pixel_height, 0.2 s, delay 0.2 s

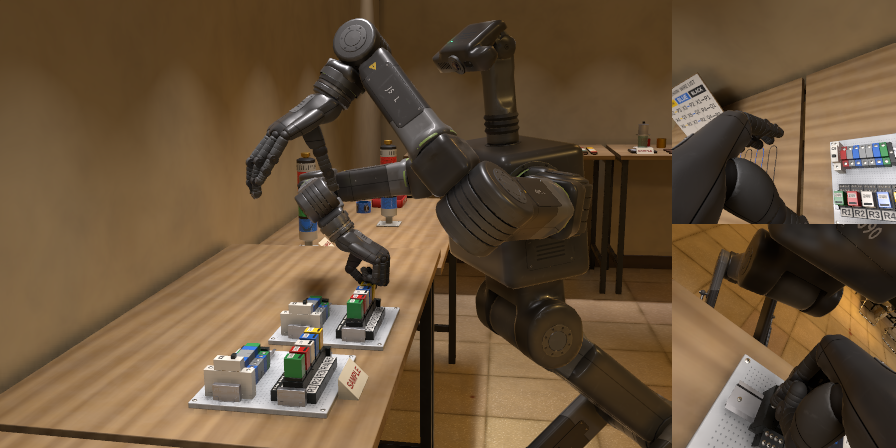R 62 446 1463, 1 100 -1, 98 -1 -21, 0, tips 21 44 80, 18 44 123, 6 43 68, -10 40 66, -22 39 60. L -66 164 1091, 0 100 0, 97 0 25, 96, tips 15 12 123, 21 -106 124, 4 -106 125, -13 -107 122, -28 -104 102. Base. Camera 502, -1 20 98, 100 3 0

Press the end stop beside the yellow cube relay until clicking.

R369292055500500500500t501501500i499505502m500500509r500500500l500500500 L291186337500500500500 B500500500
